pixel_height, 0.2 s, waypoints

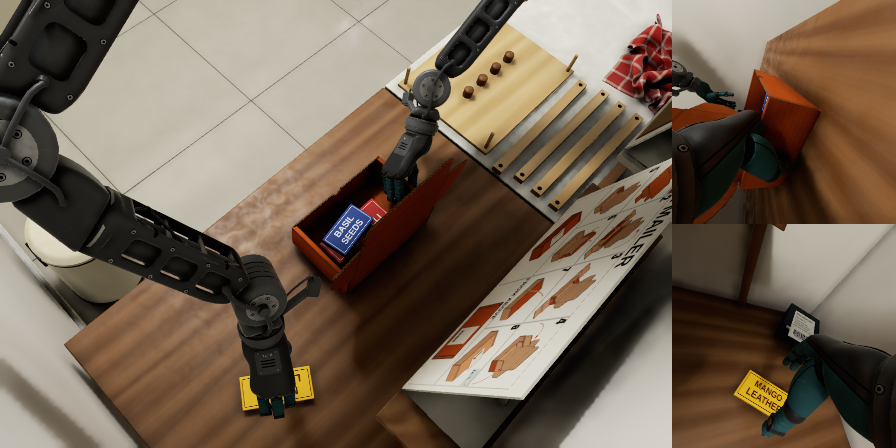R -40 962 197, -2 98 17, 18 17 -97, 86, tips 15 -4 125, 21 97 126, 4 97 126, -13 97 122. L 203 1058 572, 34 82 -46, 79 2 62, 3, tips 14 -44 122, 21 -63 124, 4 -62 124, -13 -62 121. Base. Camera 1079, 5 90 43, 100 -5 0

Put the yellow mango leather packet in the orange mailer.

R281381045487500498496t500505501i500498501m500499500r500500500 L408196020500500500497t506467480i499519493m500510496r500505498
